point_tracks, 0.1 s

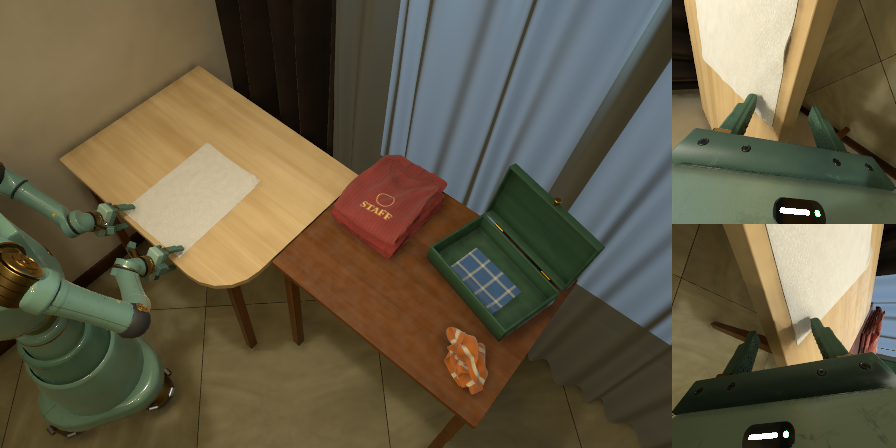R -546 116 1845, 49 -13 86, 44 -81 -38, 72. L -745 -27 1932, 49 -13 86, -44 82 38, 73. Base. Camera 1615, 2 -54 -84
0: (147.4, 263.8, 1.742)
1: (170.7, 267.4, 1.863)
2: (179.6, 246.1, 1.828)
10: (97.3, 219.7, 1.829)
11: (122.8, 226.0, 1.950)
12: (130.5, 204.7, 1.915)
base: (0.000, 0.000, 0.000)

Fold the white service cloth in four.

0: (147.7, 264.3, 1.744)
1: (170.9, 267.8, 1.864)
2: (179.8, 246.6, 1.830)
10: (97.6, 220.1, 1.831)
11: (123.0, 226.4, 1.951)
12: (130.7, 205.1, 1.916)
